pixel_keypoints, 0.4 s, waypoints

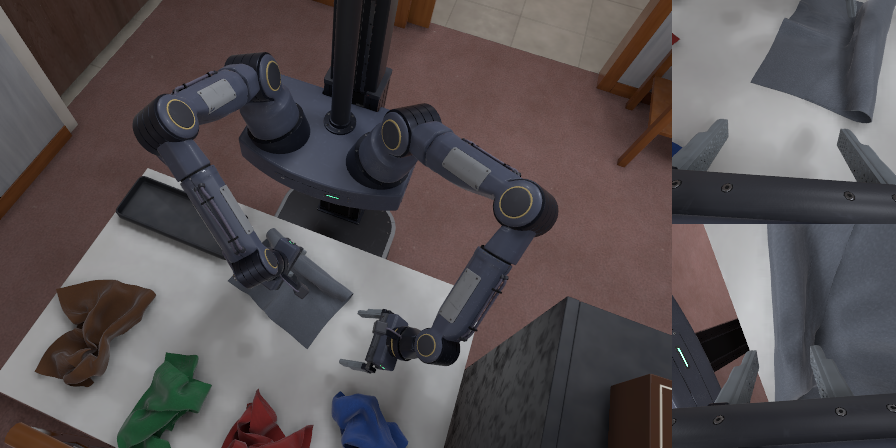R -99 92 1154, 27 4 96, -52 85 11, 51. L 43 260 1093, -69 9 72, 36 -81 45, 110. Base. Camera 1940, 5 -47 -88

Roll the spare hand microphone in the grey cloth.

R451545507473534513455575501 L559675500 B500500500
